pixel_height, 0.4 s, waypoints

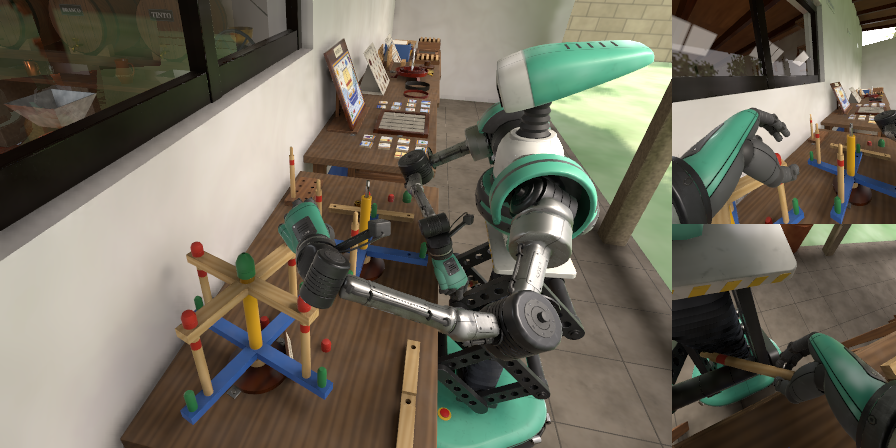R 339 755 816, 8 91 40, 49 32 -81, 11, tips 15 35 123, 24 61 124, 6 61 125, -10 43 56, -22 42 51. L -19 418 612, 17 65 74, 55 56 -62, 46, tips 15 -17 124, 24 -77 126, 6 -78 125, -10 -40 66, -22 -39 59. Base. Camera 774, 1 56 83, 100 -2 0

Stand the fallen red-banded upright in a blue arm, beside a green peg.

R446280051500500500489t502522491i498488496m500488495r500500500l501499501 L320226355500500500499r500500500l500500500 B500500500
